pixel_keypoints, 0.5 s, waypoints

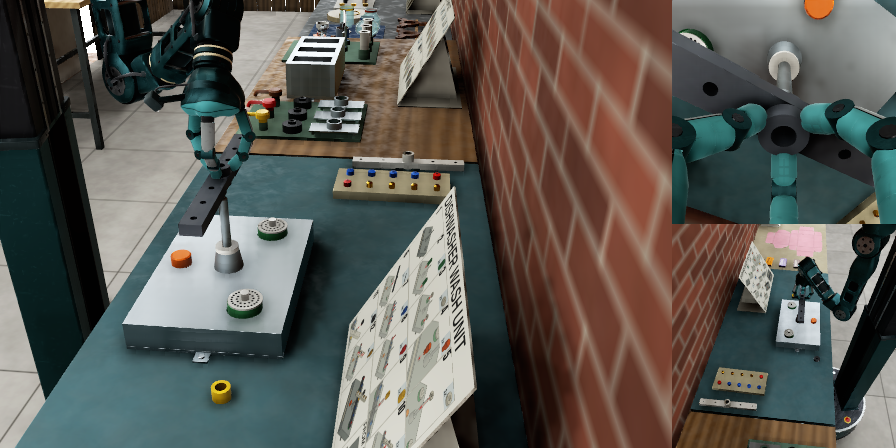R -189 -96 1116, 0 88 48, 10 -48 87, 27, tips 0 -22 152, 18 11 152, -19 11 152. Base. Camera 1504, 0 -87 -49

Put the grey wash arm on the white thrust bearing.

R380355526384463531389450519t500529482i464481474m536479471 B500500500
